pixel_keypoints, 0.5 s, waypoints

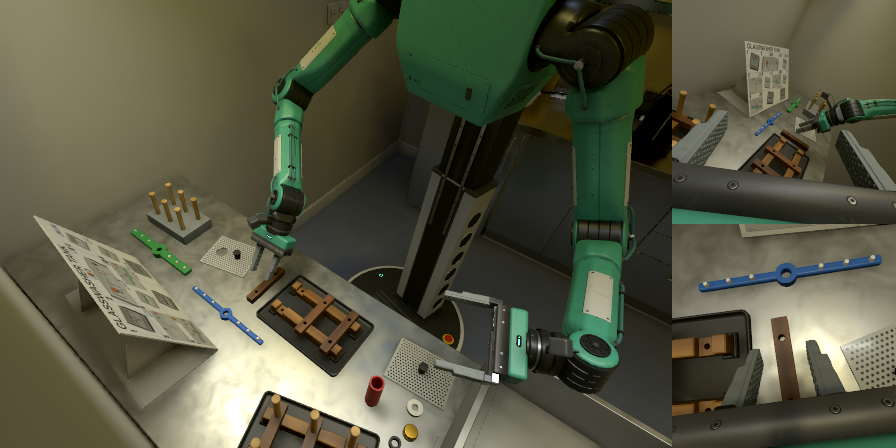R -203 129 981, -38 90 21, -82 -43 38, 44. L 188 178 610, -95 -17 25, 28 -83 49, 110. Base. Camera 848, 7 -73 -68

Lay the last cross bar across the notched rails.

R443533542438596541421580540 L685682500614602500604713500 B500500500
